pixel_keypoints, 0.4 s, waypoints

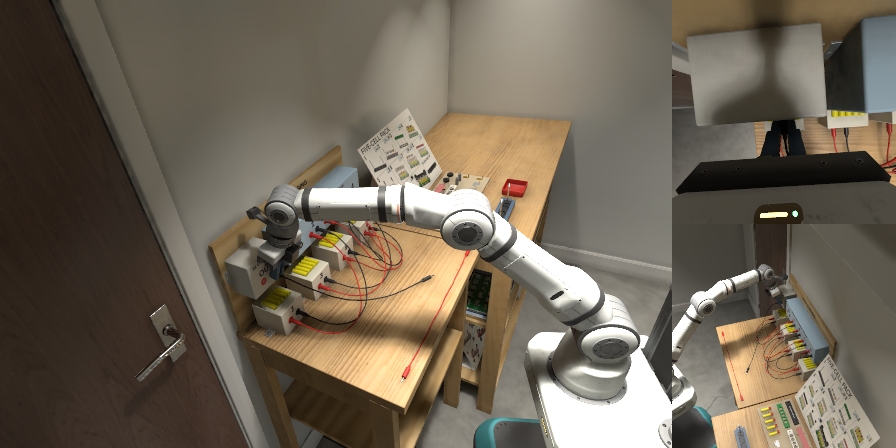R -146 121 1024, -16 72 68, 51 -53 68, 10. Base. Camera 821, -12 -83 -55

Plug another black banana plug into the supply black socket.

R446522500439574504444566497 B500500500
